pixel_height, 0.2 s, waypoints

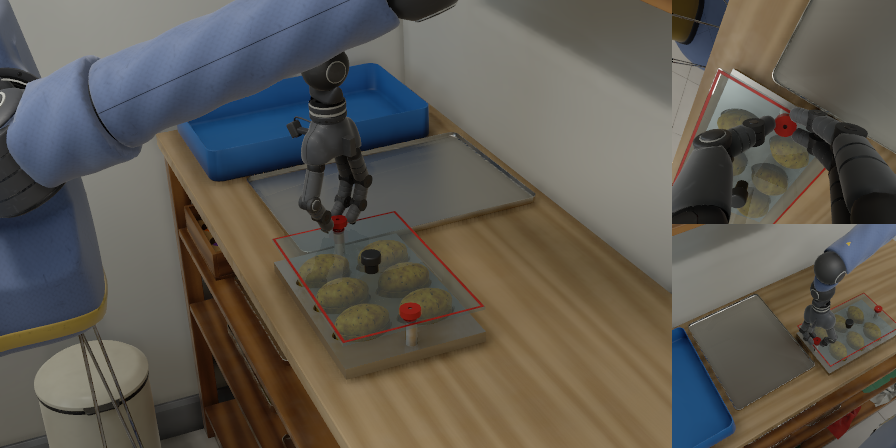R -54 865 1654, 0 100 1, 67 -1 74, 20, tips 0 -23 176, 15 17 178, -15 22 177. Base. Camera 958, -3 47 88, 100 6 0

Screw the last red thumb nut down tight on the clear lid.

R336214094500486500501t500498500i500502500m500502500 B500500500
